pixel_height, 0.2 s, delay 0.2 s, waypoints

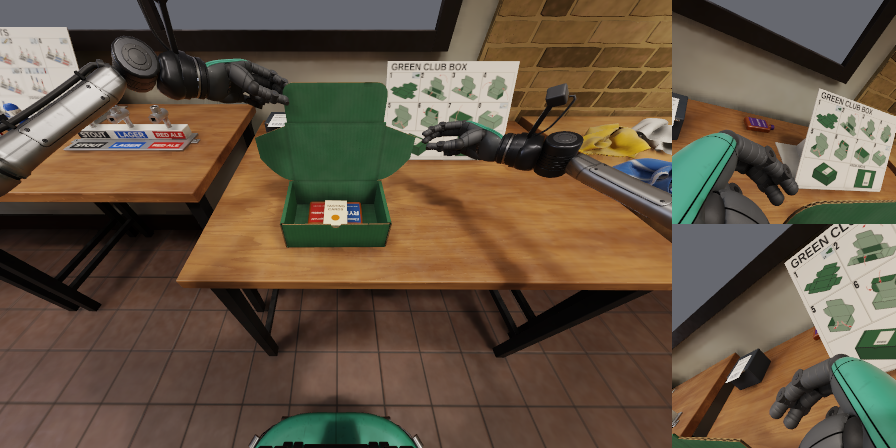R 216 245 488, -97 24 8, 8 0 100, 28, tips 15 25 125, 24 68 125, 6 68 125, -10 40 67, -21 39 60. L -103 150 487, 91 42 0, 0 1 -100, 28, tips 15 -25 125, 24 -68 126, 6 -68 126, -10 -40 66, -21 -39 60. Base. Head 0 34. Camera 434, 0 73 68, 100 0 0

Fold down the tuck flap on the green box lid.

R429140189500500500501t501500500i500500500m500500500r500500499l500500500 L288094285500500500500t500500500i500500500m500500500r500500499l501500498 B501500500 E500500
